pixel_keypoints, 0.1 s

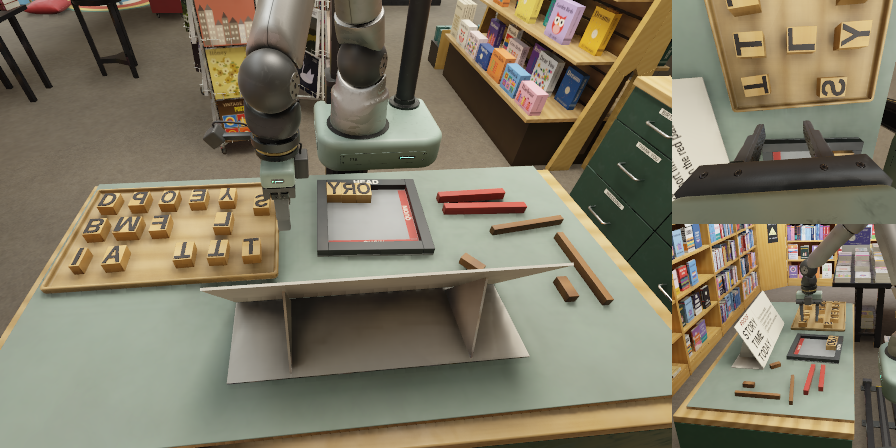R -89 -23 617, -2 71 70, -10 -70 71, 54. Camera 498, 2 -72 -70

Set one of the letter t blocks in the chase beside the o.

R412408458423522461423476465
